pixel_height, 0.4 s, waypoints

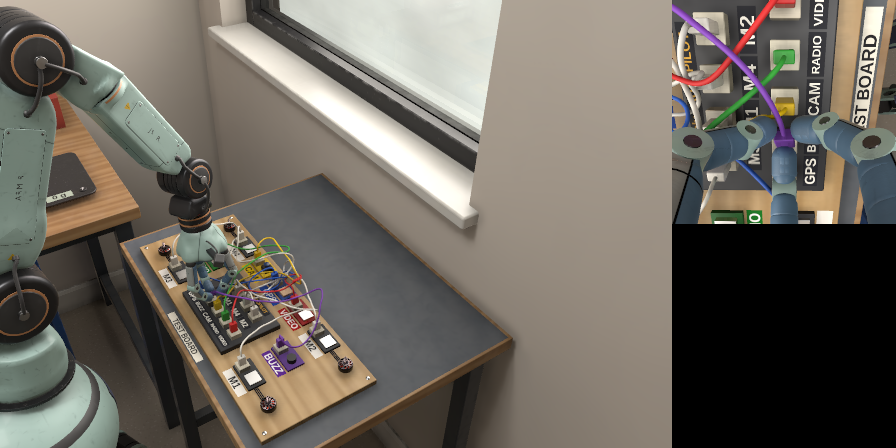R -243 865 907, 10 99 -14, -99 9 -6, 13, tips 0 -15 146, 13 7 146, -13 8 145. Base. Camera 934, 0 61 79, 100 0 0

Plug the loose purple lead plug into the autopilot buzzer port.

R212294056500500500487t501509496i490495495m508495496 B500500500
